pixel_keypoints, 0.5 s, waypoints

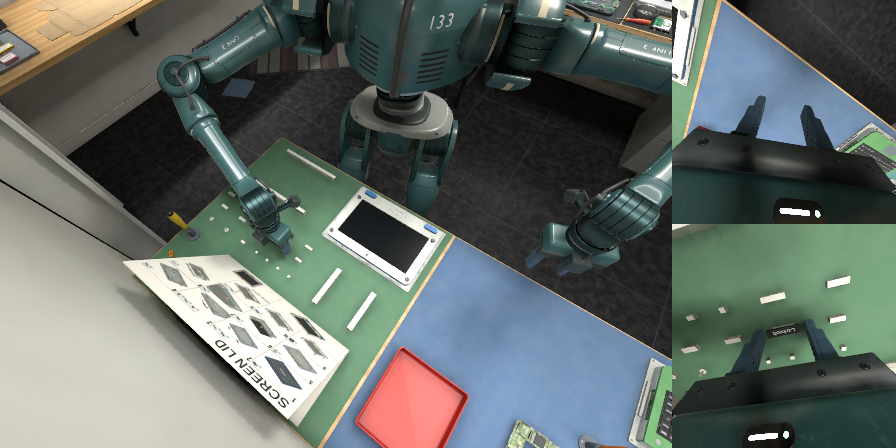R -161 55 865, 5 47 88, 80 51 -32, 57. L 438 85 648, 4 48 88, 96 24 -18, 50. Base. Camera 802, -4 -47 -88

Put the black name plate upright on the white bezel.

R431498500434520496449536504 L745522500726567500690553501 B500500500
